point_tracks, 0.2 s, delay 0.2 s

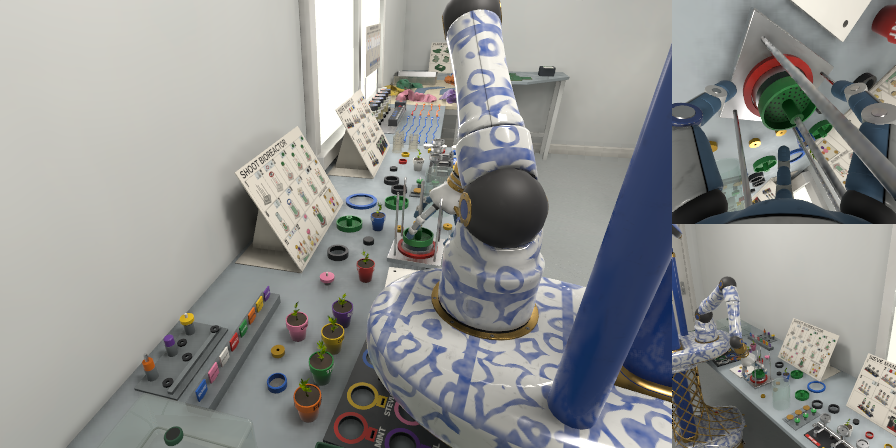R 238 16 1057, -39 73 56, -86 -50 5, 115, tips 0 -66 146, 57 33 147, -57 33 147. Base. Camera 602, -2 -88 -48
0: (449.4, 194.5, 0.989)
1: (446.8, 241.9, 1.054)
2: (402.4, 216.4, 1.061)
3: (0.000, -0.066, 0.146)
4: (0.057, 0.033, 0.147)
5: (-0.057, 0.033, 0.147)
base: (0.000, 0.000, 0.000)

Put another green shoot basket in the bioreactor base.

0: (453.8, 155.8, 0.940)
1: (451.1, 208.1, 1.004)
2: (404.2, 181.7, 1.011)
